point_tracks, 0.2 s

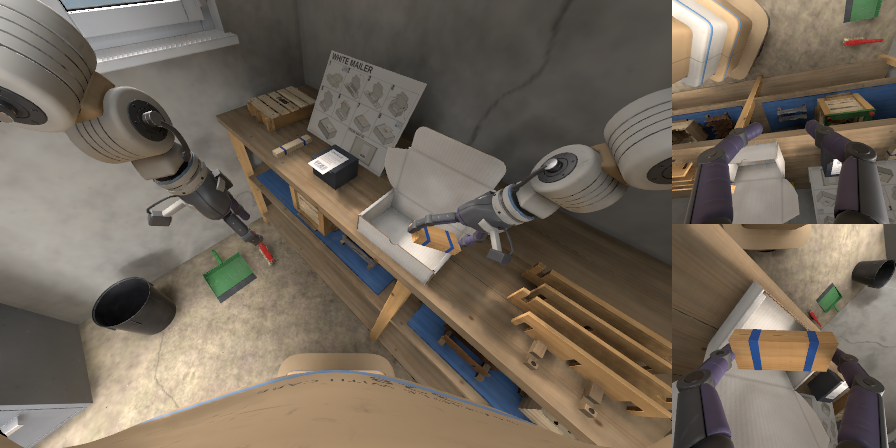R 219 27 485, -34 35 87, -93 -28 -25, 104, tips 0 -61 146, 0 59 147. L -169 4 440, 24 45 86, -57 -65 50, 50, tips 0 33 146, 0 -33 146. Base. Head 0 52. Camera 532, 0 -61 -79
0: (488.0, 214.2, 0.380)
1: (458.7, 243.0, 0.500)
2: (411.9, 227.5, 0.469)
3: (0.000, -0.061, 0.146)
4: (0.000, 0.059, 0.147)
10: (203.7, 189.5, 0.337)
11: (242.7, 213.7, 0.458)
12: (256.3, 236.9, 0.423)
13: (0.000, 0.033, 0.146)
14: (0.000, -0.033, 0.146)
base: (0.000, 0.000, 0.000)
head: (-0.001, 0.909)

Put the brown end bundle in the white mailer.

0: (473.8, 205.5, 0.385)
1: (454.9, 237.5, 0.498)
2: (410.2, 219.0, 0.492)
3: (0.000, -0.043, 0.148)
4: (0.000, 0.031, 0.147)
10: (203.9, 189.5, 0.337)
11: (242.8, 213.7, 0.458)
12: (256.4, 236.8, 0.423)
